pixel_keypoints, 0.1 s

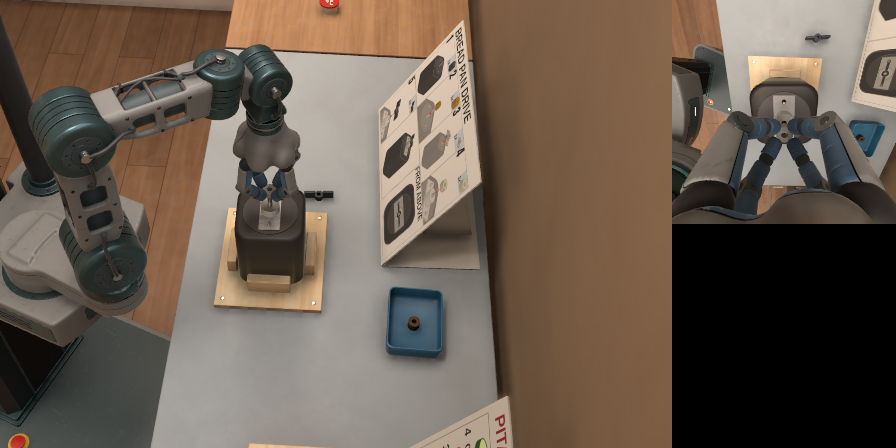R -116 -65 1470, -3 60 80, 70 59 -41, 19, tips 0 -19 157, 20 0 157, 0 19 157, -18 0 157. Base. Camera 1360, 3 -60 -80

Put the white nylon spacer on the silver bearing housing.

R430377501428441499437453503t500503499i493500497m500494497r507500497 B500500500
